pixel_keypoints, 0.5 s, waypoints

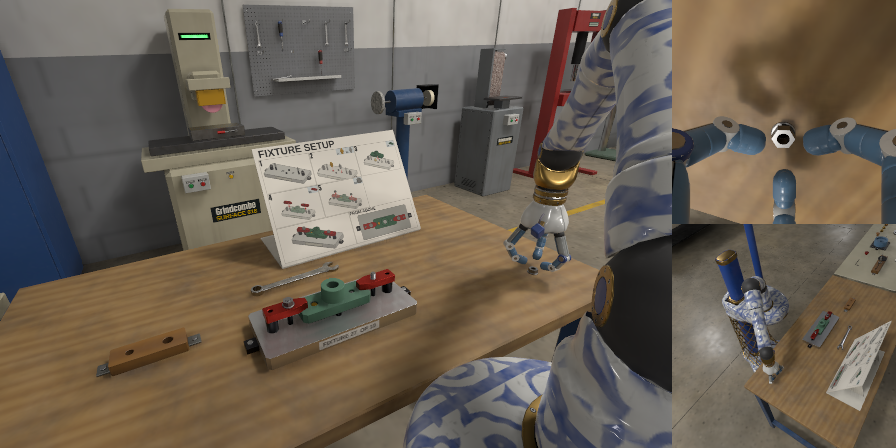R 444 88 794, 3 91 40, -40 -36 84, 32, tips 0 -24 133, 21 12 132, -21 12 132. Base. Camera 449, -4 -91 -41

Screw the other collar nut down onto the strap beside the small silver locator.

R705496512705578507684560515i501500500m500500500
